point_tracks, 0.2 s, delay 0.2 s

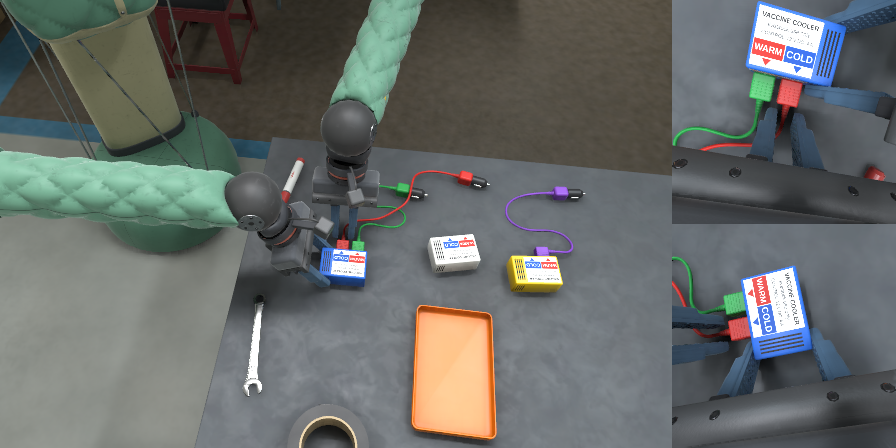R -21 72 913, 49 50 71, -10 84 -53, 55. L 14 11 946, -3 78 63, -100 -8 5, 17. Camera 831, 0 -53 -85
0: (284.8, 230.2, 0.828)
1: (325.3, 245.6, 0.933)
2: (320.7, 282.9, 0.893)
10: (345.4, 174.3, 0.871)
11: (332.4, 228.5, 0.947)
12: (352.7, 230.0, 0.946)

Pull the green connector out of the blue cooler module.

0: (284.6, 229.8, 0.828)
1: (324.8, 247.7, 0.930)
2: (320.8, 280.0, 0.895)
10: (355.7, 166.7, 0.861)
11: (341.7, 222.4, 0.937)
12: (362.2, 223.9, 0.935)
